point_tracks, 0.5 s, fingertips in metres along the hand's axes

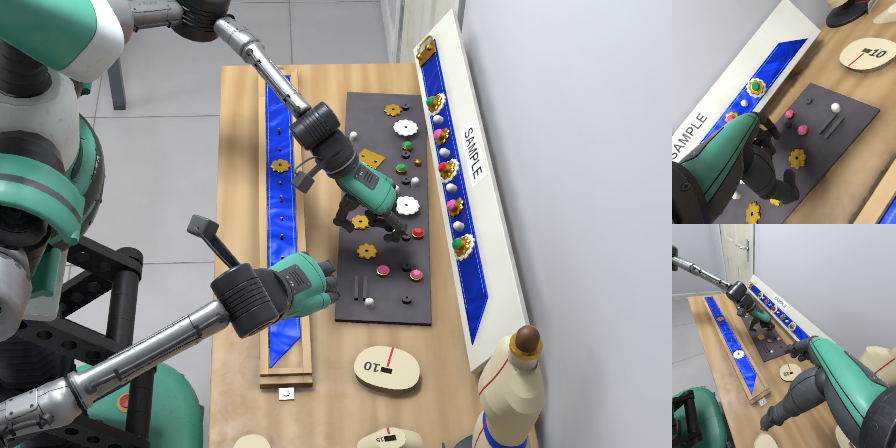R -75 93 1343, -25 38 89, 77 -49 42, 96, tips 15 -12 123, 21 106 124, 4 106 125, -13 107 122, -28 104 102. L 54 21 1743, -3 70 71, -94 -26 22, 32, tips 16 -14 108, 15 -80 109, 6 -43 74, -10 -40 66, -22 -39 60. Base. Camera 1305, 2 -70 -71
0: (296.7, 263.5, 1.236)
1: (240.1, 319.2, 1.319)
2: (311.7, 272.6, 1.368)
3 thumb: (0.015, -0.012, 0.123)
4 index: (0.021, 0.106, 0.124)
5 middle: (0.004, 0.106, 0.125)
6 ring: (-0.013, 0.107, 0.122)
7 little: (-0.028, 0.104, 0.102)
10: (371.4, 183.1, 1.658)
11: (352.9, 231.4, 1.749)
12: (382.7, 239.8, 1.737)
13 thumb: (0.016, -0.014, 0.108)
14 index: (0.015, -0.080, 0.109)
15 middle: (0.006, -0.043, 0.074)
16 ring: (-0.010, -0.040, 0.066)
17 little: (-0.022, -0.039, 0.060)
base: (0.000, 0.000, 0.000)

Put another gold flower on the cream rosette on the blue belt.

0: (296.8, 263.5, 1.236)
1: (240.2, 319.2, 1.319)
2: (311.7, 272.6, 1.368)
10: (370.0, 201.4, 1.687)
11: (354.7, 248.9, 1.777)
12: (378.0, 255.5, 1.767)
13 thumb: (0.016, -0.020, 0.106)
14 index: (0.016, -0.073, 0.107)
15 middle: (0.006, -0.044, 0.073)
16 ring: (-0.010, -0.040, 0.065)
17 little: (-0.021, -0.039, 0.059)
